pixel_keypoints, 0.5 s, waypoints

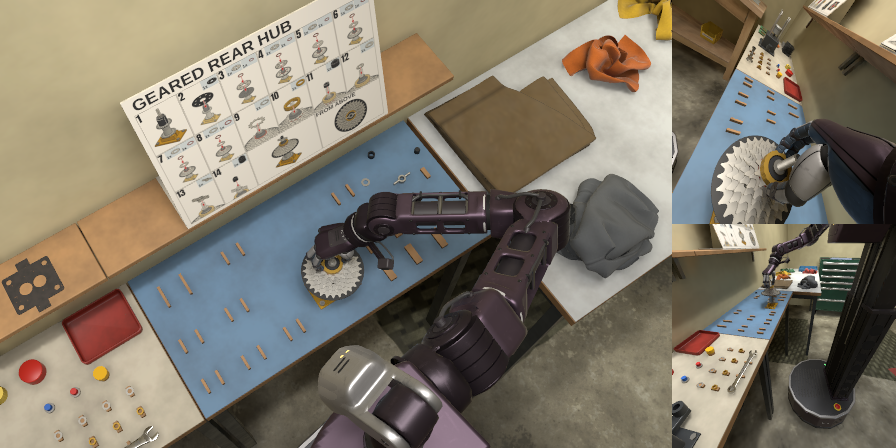R -7 75 1409, 0 40 92, -99 10 -4, 35, tips 10 16 104, 21 62 106, 5 63 105, -8 34 48, -18 34 44. Base. Camera 2256, -1 -40 -92

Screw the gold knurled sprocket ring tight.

R495520500513553500478558500t500492500i499507500m500507500r500500503l500499502 B500500500
